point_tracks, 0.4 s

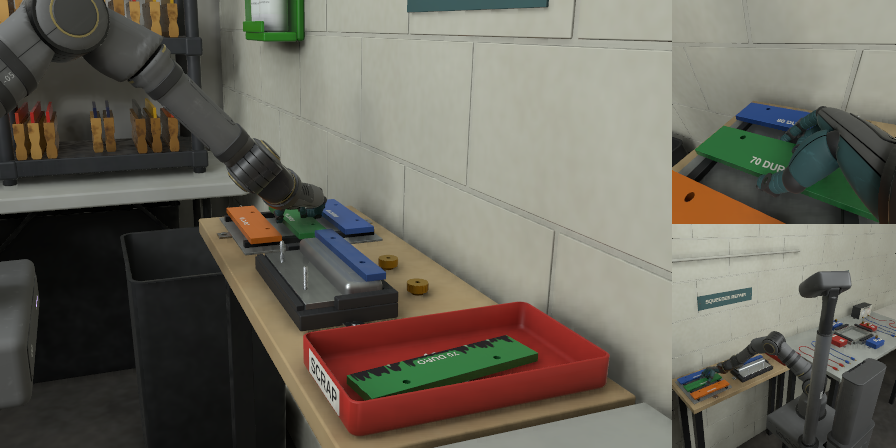R -65 -13 1201, -24 48 84, 94 -9 32, 32, tips 12 7 105, 12 67 105, 5 37 62. Base. Camera 342, 0 -96 -27
0: (311.8, 177.8, 1.100)
1: (282.6, 216.7, 1.193)
2: (311.8, 214.0, 1.210)
3: (0.012, 0.007, 0.105)
4: (0.012, 0.067, 0.105)
5: (0.005, 0.037, 0.062)
base: (0.000, 0.000, 0.000)

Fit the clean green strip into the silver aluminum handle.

0: (311.9, 170.9, 1.097)
1: (287.4, 210.0, 1.192)
2: (307.1, 208.3, 1.204)
3: (0.014, 0.026, 0.103)
4: (0.014, 0.049, 0.102)
5: (0.005, 0.037, 0.057)
